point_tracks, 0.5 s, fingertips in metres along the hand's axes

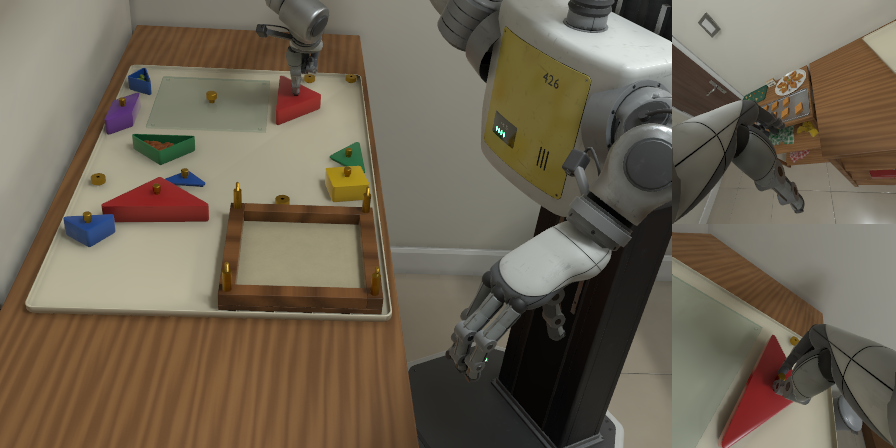R -86 -303 1753, -9 81 57, 7 -57 82, 2, tips 17 38 134, 17 64 135, 7 49 67, -11 46 60. L 184 124 853, -6 82 57, 90 -20 39, 104, tips 9 10 133, 25 -112 135, 6 -113 135, -11 -113 131. Base. Camera 810, 6 -82 -57
0: (299.5, 33.8, 1.684)
1: (295.4, 87.7, 1.744)
2: (296.4, 83.5, 1.762)
3 thumb: (0.017, 0.038, 0.134)
4 index: (0.017, 0.064, 0.135)
5 middle: (0.007, 0.049, 0.067)
6 ring: (-0.011, 0.046, 0.060)
10: (529.1, 248.6, 0.785)
11: (552.2, 323.9, 0.877)
12: (458.2, 353.5, 0.829)
13 thumb: (0.009, 0.010, 0.133)
14 index: (0.025, -0.112, 0.135)
15 middle: (0.006, -0.113, 0.135)
16 ring: (-0.011, -0.113, 0.131)
base: (0.000, 0.000, 0.000)

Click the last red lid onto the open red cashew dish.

0: (299.6, 32.0, 1.682)
1: (295.3, 86.5, 1.740)
2: (296.6, 81.4, 1.761)
3 thumb: (0.016, 0.033, 0.134)
4 index: (0.016, 0.068, 0.135)
6 ring: (-0.011, 0.045, 0.061)
10: (529.1, 248.6, 0.785)
11: (552.2, 323.9, 0.877)
12: (458.1, 353.5, 0.829)
